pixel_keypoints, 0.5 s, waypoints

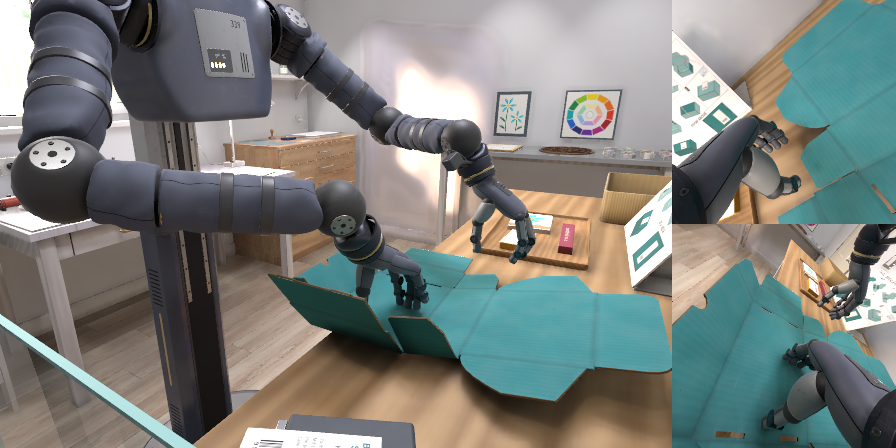R 76 138 664, 4 95 30, 73 -23 64, 88, tips 15 -6 124, 21 98 126, 4 97 125, -13 99 122, -28 99 105. L 303 51 784, -7 94 35, -85 -24 48, 51, tips 15 -14 125, 21 -80 125, 4 -80 126, -12 -81 122, -28 -83 109. Base. Camera 1195, -2 -96 -29

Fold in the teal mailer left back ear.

R547535506523657507565622502t500506501i500500500m498509501r500500500l500500500 L667479498626552506665576508t500500500i500500500m500501500r500499500l500500500
